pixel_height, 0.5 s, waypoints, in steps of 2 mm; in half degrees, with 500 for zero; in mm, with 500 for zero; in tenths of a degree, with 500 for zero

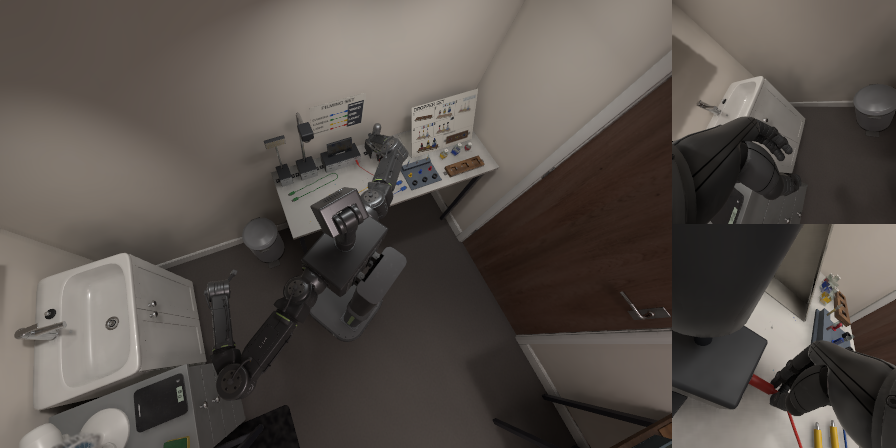R 274 1377 1006, -17 98 -3, 97 17 15, 2, tips 11 27 105, 20 42 106, 6 40 106, -8 34 55, -18 33 50. L -447 1166 198, 18 98 -6, 93 -19 -31, 26, tips 13 -20 104, 20 -59 105, 5 -59 105, -9 -34 56, -18 -33 50. Base. Camera 2239, 1 92 39, 100 -1 0

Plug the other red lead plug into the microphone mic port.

R379157431501500501498t502517495i498493497m499493496r500500496l501500497 L224290537500500500501t500501500i500500500m500500500l500500500 B500500501
